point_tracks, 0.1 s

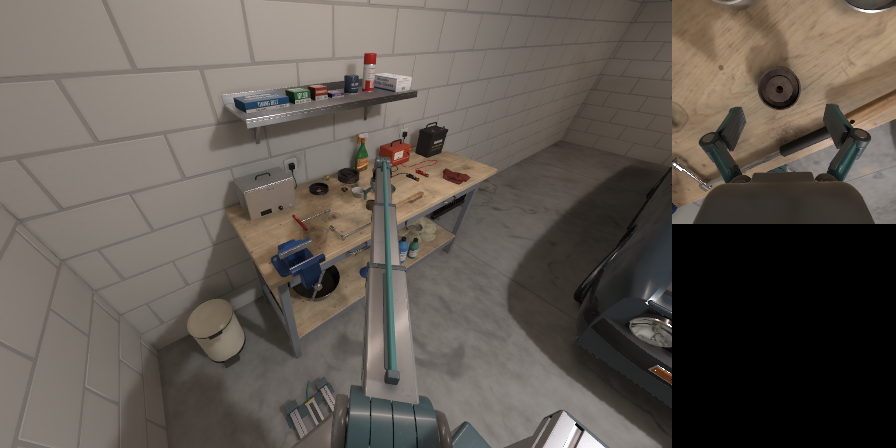R 214 -143 1316, -3 63 78, 99 -8 10, 96. Base. Camera 791, 0 -78 -63
0: (377.3, 180.5, 1.222)
1: (363.4, 197.8, 1.310)
2: (383.8, 196.4, 1.321)
base: (0.000, 0.000, 0.000)

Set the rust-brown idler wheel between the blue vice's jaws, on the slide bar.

0: (375.2, 183.9, 1.243)
1: (361.8, 200.9, 1.330)
2: (382.0, 199.4, 1.341)
